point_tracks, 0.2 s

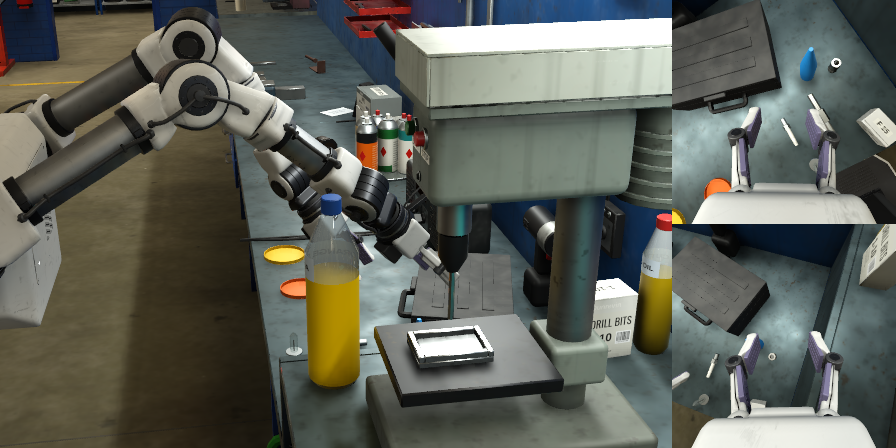R 173 76 1511, 60 56 57, 48 32 -82, 62. L 46 83 1715, 59 78 21, -38 50 -78, 58. Camera 909, -2 -93 -37
0: (397.3, 228.6, 1.442)
1: (423.3, 259.4, 1.545)
2: (451.0, 277.1, 1.477)
10: (321.4, 217.5, 1.691)
11: (351.3, 277.0, 1.685)
12: (365.7, 255.3, 1.746)

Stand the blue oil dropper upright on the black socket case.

0: (397.5, 228.8, 1.443)
1: (423.4, 259.5, 1.545)
2: (451.1, 277.3, 1.478)
10: (335.3, 247.4, 1.696)
11: (367.1, 305.3, 1.669)
12: (383.3, 286.6, 1.732)
